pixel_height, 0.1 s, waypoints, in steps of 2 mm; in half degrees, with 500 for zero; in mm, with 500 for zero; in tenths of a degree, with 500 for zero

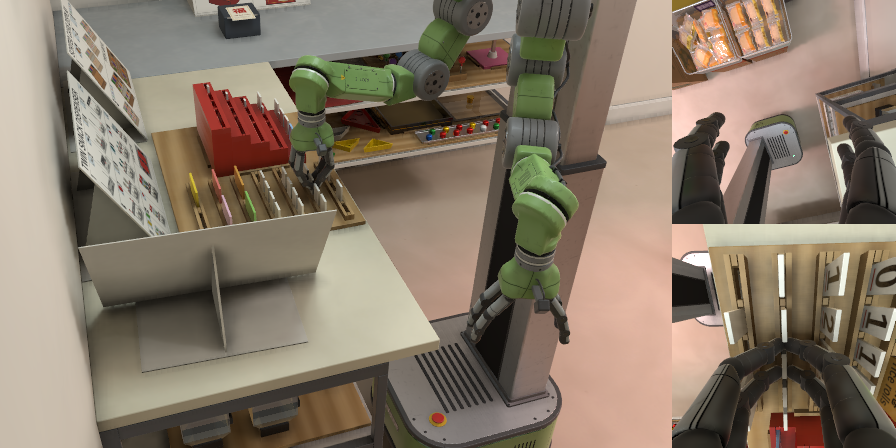R -40 953 1453, 0 100 0, -95 0 -32, 0, tips 19 -6 147, 18 7 147, -18 9 147, -18 -9 147. L 320 901 924, 0 100 0, -100 0 1, 126, tips 18 74 147, 18 -74 147, -18 -74 147, -18 74 147. Base. Camera 1872, 1 60 80, 100 -2 0

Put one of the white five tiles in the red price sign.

R311178459t500510494i500485491m500484491r500516491 L517328485501500500500 B500501500
